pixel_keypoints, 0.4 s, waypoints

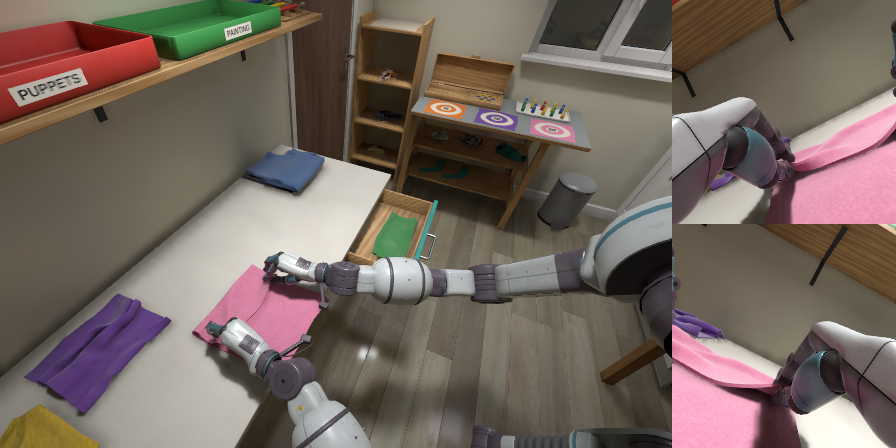R -211 167 1001, -72 37 59, -61 -74 -29, 0, tips 22 45 155, 31 62 155, 7 64 155. L -296 300 855, -62 23 75, 62 72 29, 4, tips 21 -49 154, 31 -66 156, 6 -79 151. Base. Camera 1649, 4 -73 -68

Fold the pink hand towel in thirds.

R457560499436581501430571498t504542481i497474488m500487493 L409666497393666496389661499t505462482i496531485m500500500 B500500500
